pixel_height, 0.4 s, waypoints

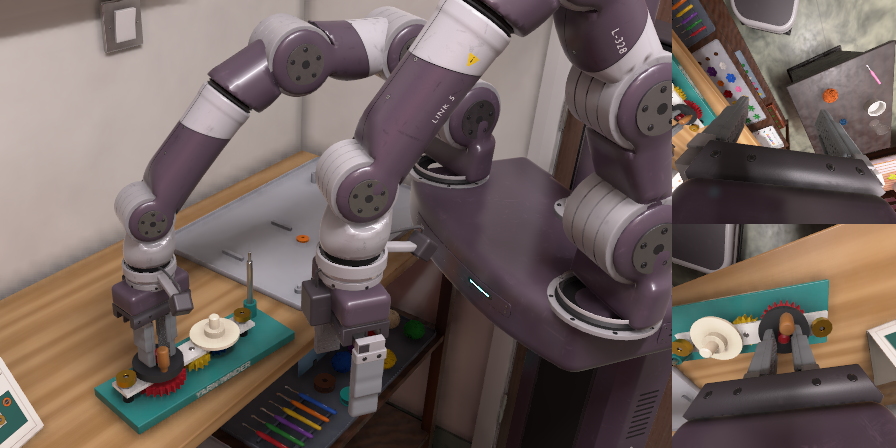R -224 667 812, 0 100 0, -65 0 -76, 24. L 33 510 599, 0 100 0, 36 0 -93, 94. Base. Camera 743, 2 48 87, 100 -5 0

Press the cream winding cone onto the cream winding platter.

R158319123500500499500 L343369233500500500500 B500500500
